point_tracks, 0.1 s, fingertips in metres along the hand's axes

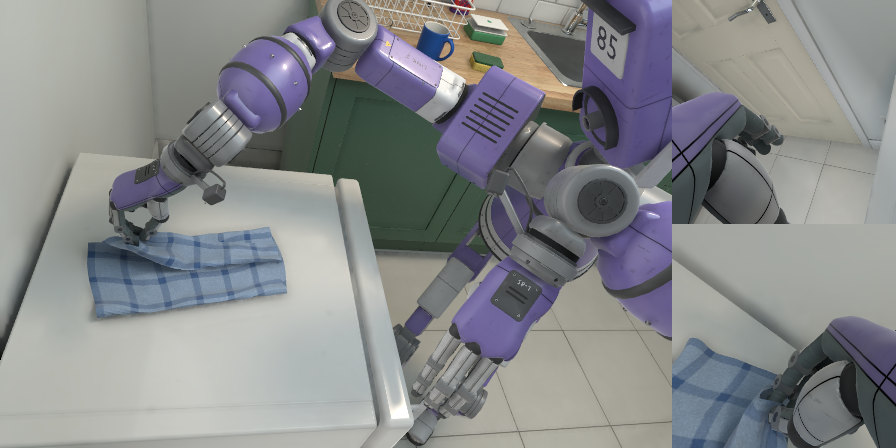R -300 16 717, -23 66 71, -96 -3 -28, 0, tips 18 45 121, 23 58 125, 6 54 124, -10 44 56. L 128 148 524, -23 67 71, 59 -48 65, 96, tips 15 12 123, 21 -106 124, 4 -106 125, -13 -107 122. Camera 1510, 23 -67 -71
0: (135.8, 176.4, 0.631)
1: (148.8, 233.4, 0.720)
2: (135.0, 233.0, 0.714)
3 thumb: (0.018, 0.045, 0.121)
4 index: (0.023, 0.058, 0.125)
5 middle: (0.006, 0.054, 0.124)
6 ring: (-0.010, 0.044, 0.056)
10: (498.1, 294.4, 0.439)
11: (468.3, 321.6, 0.561)
12: (423.7, 389.9, 0.486)
13 thumb: (0.015, 0.012, 0.123)
14 index: (0.021, -0.106, 0.124)
15 middle: (0.004, -0.106, 0.125)
16 ring: (-0.013, -0.107, 0.122)

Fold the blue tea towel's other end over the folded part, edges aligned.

0: (133.1, 197.1, 0.626)
1: (146.6, 251.8, 0.715)
2: (132.6, 252.1, 0.708)
3 thumb: (0.018, 0.058, 0.116)
4 index: (0.021, 0.047, 0.121)
5 middle: (0.006, 0.047, 0.120)
6 ring: (-0.010, 0.043, 0.056)
10: (497.8, 294.6, 0.439)
11: (468.0, 321.6, 0.561)
12: (423.5, 390.0, 0.486)
